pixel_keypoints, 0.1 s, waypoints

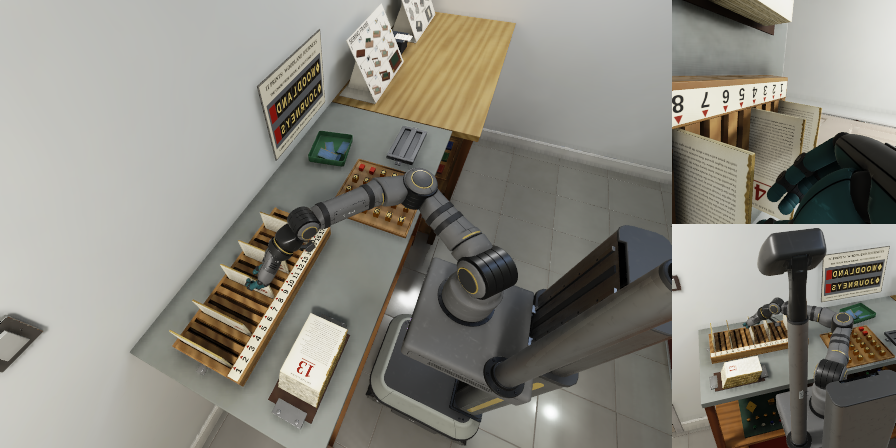R -216 139 836, -67 24 71, -22 84 -50, 15, tips 13 26 104, 18 53 105, 4 53 105. Base. Camera 887, -4 -59 -81

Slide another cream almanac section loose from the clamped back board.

R482579463446580446450605456t500497500i500503500m500503500 B500500500
